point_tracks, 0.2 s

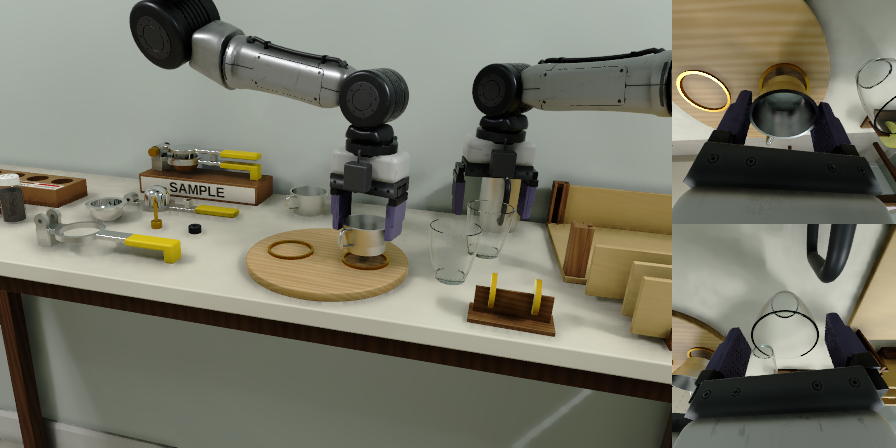R 234 -27 842, -4 94 34, 100 6 -5, 88. L 43 -1 775, -4 94 33, 87 19 -44, 69. Base. Camera 331, 4 -94 -34
0: (500.7, 125.9, 0.802)
1: (453.6, 202.8, 0.845)
2: (525.6, 207.2, 0.839)
10: (371.1, 137.2, 0.735)
11: (395.3, 228.8, 0.755)
12: (338.1, 216.6, 0.795)
base: (0.000, 0.000, 0.000)

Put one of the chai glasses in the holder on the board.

0: (500.4, 129.4, 0.803)
1: (461.6, 206.5, 0.846)
2: (516.8, 209.8, 0.842)
10: (370.4, 148.0, 0.740)
11: (391.9, 238.1, 0.762)
12: (340.1, 226.6, 0.798)
